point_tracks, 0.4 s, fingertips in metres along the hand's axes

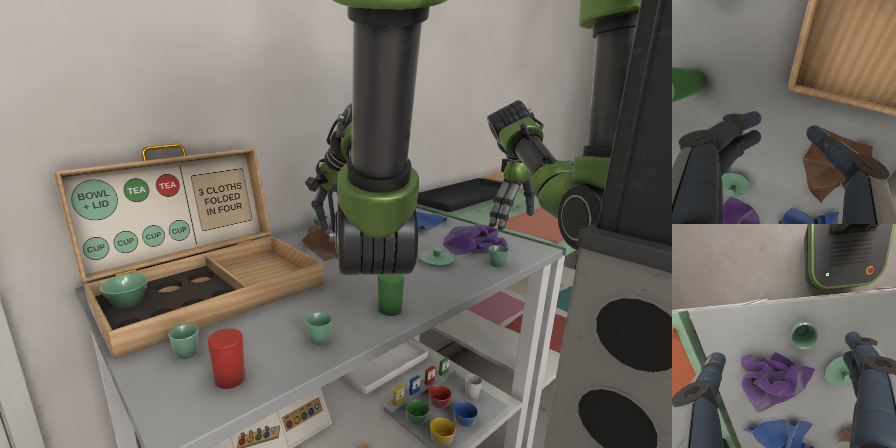R 431 -20 1023, 1 95 32, -79 21 -58, 126, tips 0 -75 146, 12 74 147, -12 74 147. L -2 8 944, 1 94 33, -72 -22 66, 49, tips 0 34 145, 12 -33 147, -12 -33 146. Base. Camera 1290, -1 -95 -32
0: (520.1, 165.4, 0.985)
1: (529.4, 209.0, 1.066)
2: (496.6, 220.9, 0.981)
3 thumb: (0.000, -0.075, 0.146)
4 index: (0.012, 0.074, 0.147)
5 middle: (-0.012, 0.074, 0.147)
10: (333.6, 173.6, 0.904)
11: (323.2, 223.2, 0.967)
12: (345.7, 230.2, 0.921)
13 thumb: (0.000, 0.034, 0.145)
14 index: (0.012, -0.033, 0.147)
15 middle: (-0.012, -0.033, 0.146)
base: (0.000, 0.000, 0.000)

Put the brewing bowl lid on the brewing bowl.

0: (520.2, 165.5, 0.985)
1: (529.5, 209.1, 1.066)
2: (496.7, 221.0, 0.981)
10: (374.6, 175.0, 0.939)
11: (363.6, 222.3, 1.005)
12: (384.3, 230.0, 0.953)
15 middle: (-0.012, -0.032, 0.146)
